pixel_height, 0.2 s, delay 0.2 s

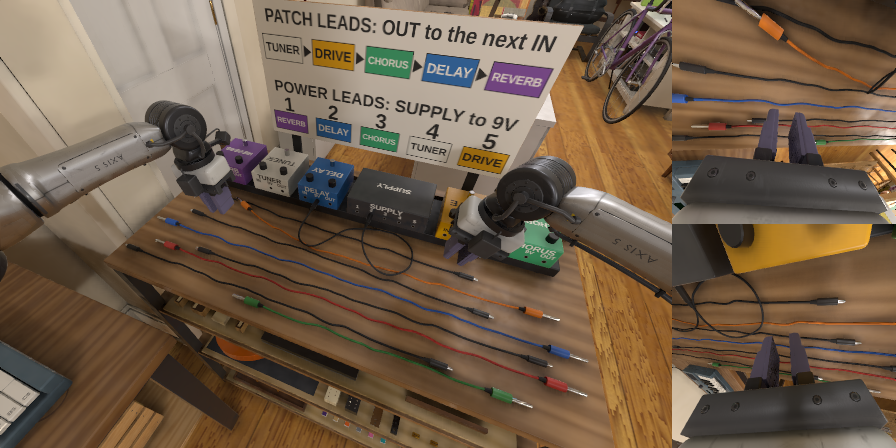R 218 420 327, -28 95 13, 89 31 -35, 17. L -241 420 451, 16 99 -5, 92 -16 -36, 17. Base. Camera 517, 0 73 68, 100 0 0

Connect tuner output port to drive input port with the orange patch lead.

R456250097 L219202097 B500500460
